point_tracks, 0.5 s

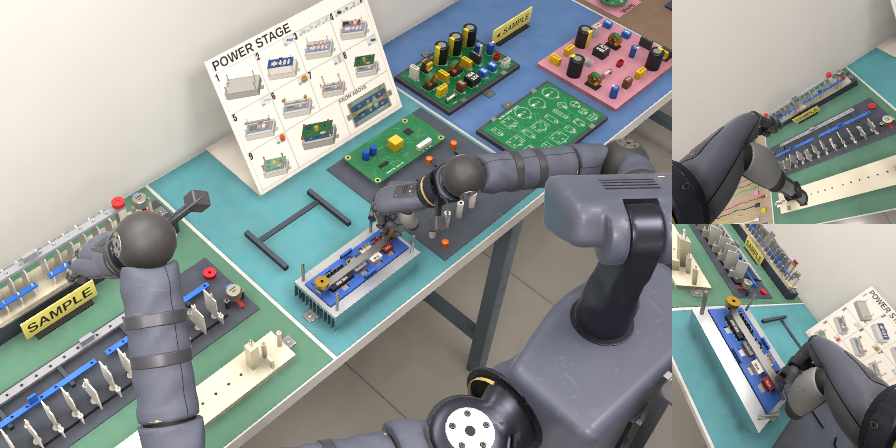R 95 20 1649, -11 63 77, -95 -29 11, 0, tips 21 44 80, 18 45 124, 6 44 75, -10 40 67, -22 38 59. L -297 90 1223, -1 66 75, 77 48 -41, 96, tips 15 12 123, 21 -106 124, 4 -106 125, -13 -107 122, -28 -104 102. Base. Camera 1333, 1 -66 -75
0: (395.1, 192.0, 1.557)
1: (390.0, 235.1, 1.648)
2: (379.9, 232.0, 1.650)
3: (0.021, 0.044, 0.080)
4: (0.018, 0.045, 0.124)
5: (0.006, 0.044, 0.075)
6: (-0.010, 0.040, 0.067)
7: (-0.022, 0.038, 0.059)
10: (107.0, 231.2, 1.132)
11: (151.5, 308.5, 1.199)
12: (96.0, 266.1, 1.247)
13: (0.015, 0.012, 0.123)
14: (0.021, -0.106, 0.124)
15: (0.004, -0.106, 0.125)
16: (-0.013, -0.107, 0.122)
17: (-0.028, -0.104, 0.102)
base: (0.000, 0.000, 0.000)

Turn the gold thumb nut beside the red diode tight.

0: (409.7, 177.6, 1.581)
1: (403.7, 220.9, 1.673)
2: (393.7, 217.9, 1.675)
3: (0.021, 0.045, 0.080)
4: (0.017, 0.049, 0.125)
10: (108.5, 229.3, 1.132)
11: (152.7, 306.8, 1.199)
12: (97.1, 264.4, 1.247)
